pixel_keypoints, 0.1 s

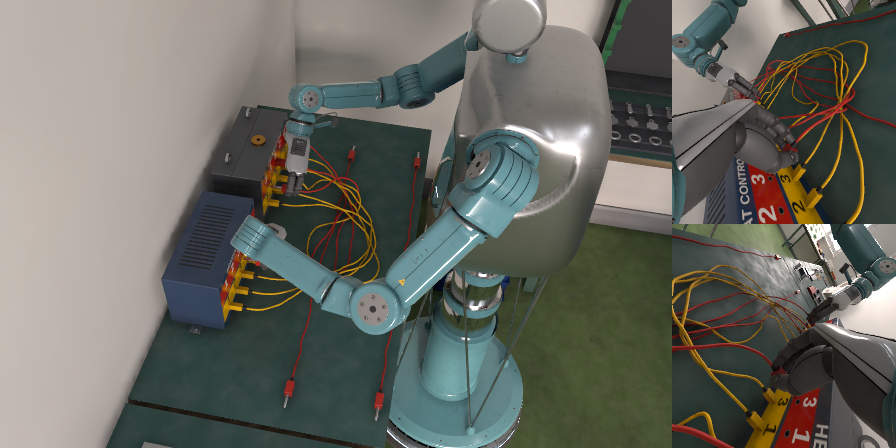R -108 -91 1669, -24 65 72, -5 73 -68, 10, tips 15 34 124, 23 59 125, 7 60 125. L -153 81 1509, -23 61 76, -34 68 -65, 10, tips 15 -34 124, 24 -58 125, 7 -59 125. Base. Camera 2048, 3 -68 -73

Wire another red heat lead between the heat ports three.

R463390500454439498453447502t500508498i499496499m500495498 L437503500427557503431548498t499492498i499503499m500505498 B500500500
